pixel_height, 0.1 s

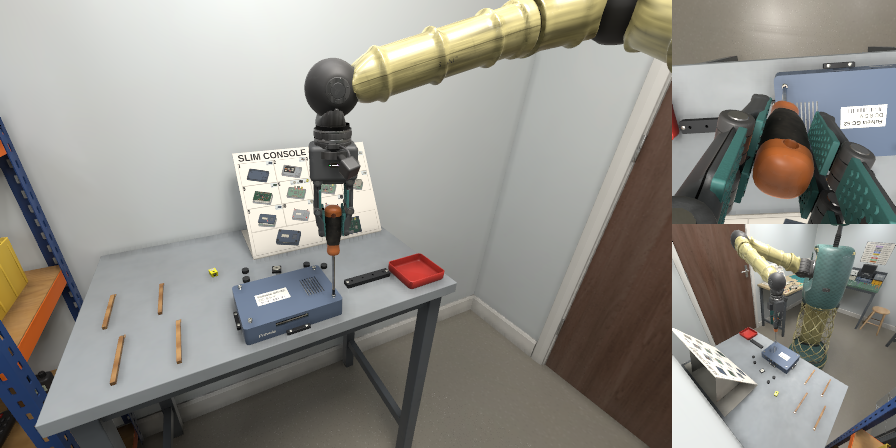R -3 254 525, 1 100 1, -100 1 -9, 31. Base. Camera 472, 0 44 90, 100 -1 0

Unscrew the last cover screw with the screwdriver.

R331222214500447500491 B500500500
